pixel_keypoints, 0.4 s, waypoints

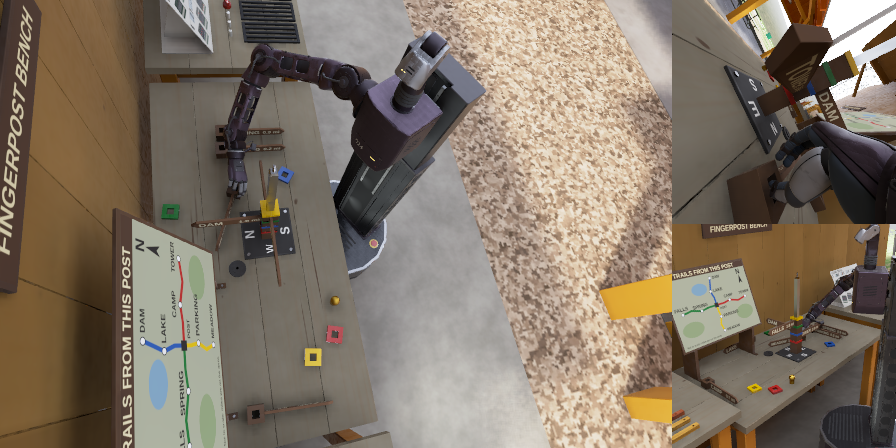R -357 -119 1348, -37 71 59, 47 70 -54, 24, tips 12 22 104, 20 58 105, 5 59 105, -9 34 55, -18 33 50. Base. Camera 1303, 20 -36 -91

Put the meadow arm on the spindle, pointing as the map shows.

R403402502394436505399450500t501497501i500500500r500500500l500500500 B500500500
